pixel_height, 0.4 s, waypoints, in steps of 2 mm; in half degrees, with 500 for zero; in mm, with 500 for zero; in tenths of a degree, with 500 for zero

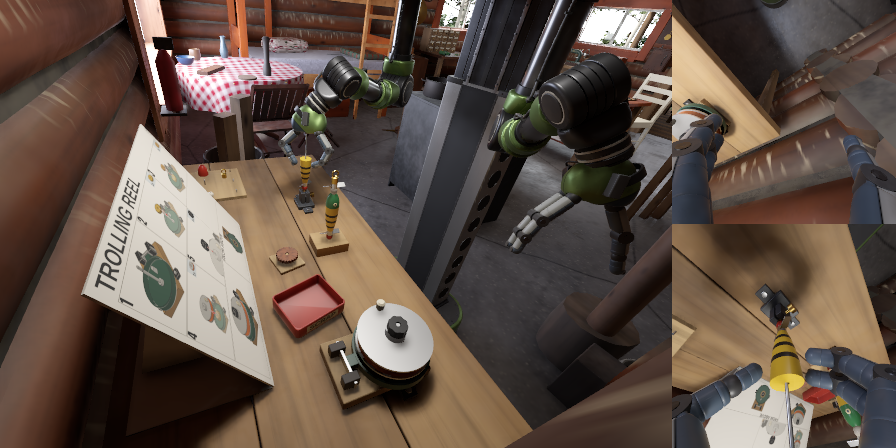R -51 357 733, -5 93 -37, 98 -3 -20, 40, tips 0 -29 130, 12 29 131, -12 28 131. L 387 284 354, -8 96 -26, 96 1 -26, 126, tips 0 75 145, 12 -74 147, -12 -74 147. Base. Camera 1318, 5 59 81, 100 -9 0

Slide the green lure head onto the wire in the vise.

R304154492500500500501t500500500i500500500m500501500 L565252517500500500500 B500499500
